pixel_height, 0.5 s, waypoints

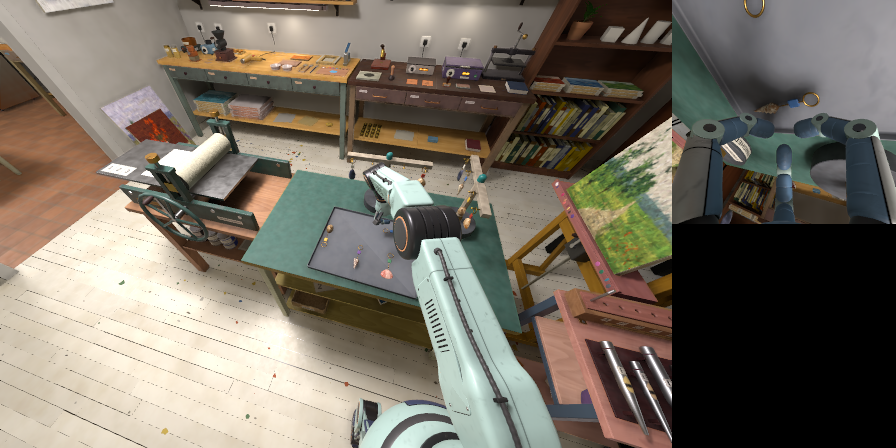R 236 699 589, 40 92 -1, -41 19 89, 25, tips 0 -20 132, 18 10 132, -18 10 132. Base. Camera 767, 0 77 64, 100 0 0

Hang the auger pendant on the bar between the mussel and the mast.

R393224054513555538501t500500500i500500500m500500500 B500500500
